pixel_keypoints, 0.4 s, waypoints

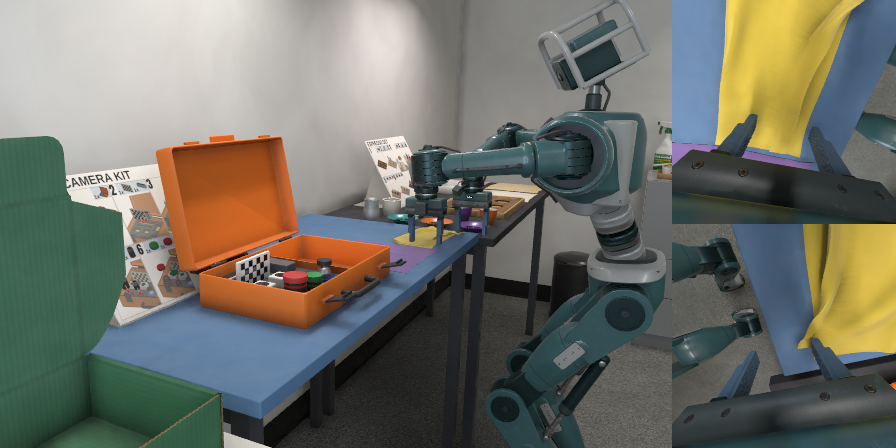R 418 19 1815, 2 98 20, -86 -9 50, 72. L 261 43 1707, 2 98 19, 87 8 -49, 72. Base. Camera 417, 1 -98 -21

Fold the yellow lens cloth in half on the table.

R635442497647502499621497496 L588455499605518497572514500 B500500500
